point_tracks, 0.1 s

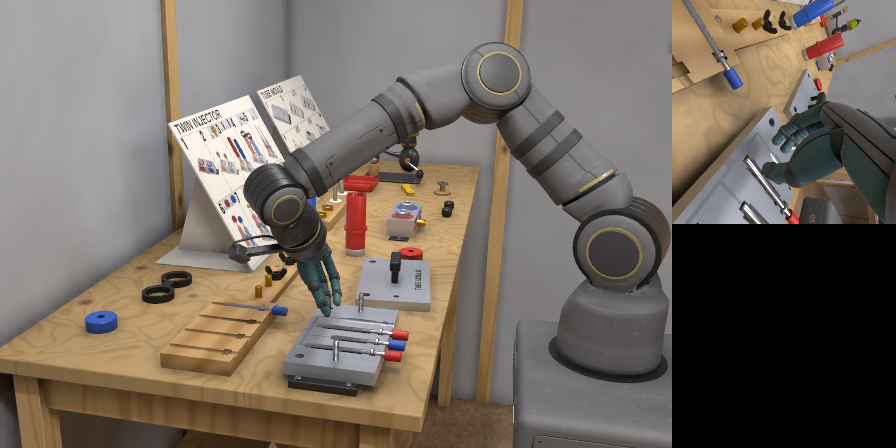R -10 114 1052, 29 94 21, 22 -27 94, 22, tips 13 22 104, 20 56 105, 5 56 105. Base. Camera 476, 2 -96 -29
0: (302.9, 224.3, 1.027)
1: (324.3, 308.2, 1.033)
2: (331.0, 297.4, 1.071)
3: (0.013, 0.022, 0.104)
4: (0.020, 0.056, 0.105)
5: (0.005, 0.056, 0.105)
base: (0.000, 0.000, 0.000)

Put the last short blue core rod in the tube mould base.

0: (269.4, 216.6, 1.065)
1: (289.0, 297.9, 1.070)
2: (297.0, 287.7, 1.109)
3: (0.013, 0.022, 0.105)
4: (0.020, 0.057, 0.105)
5: (0.005, 0.057, 0.105)
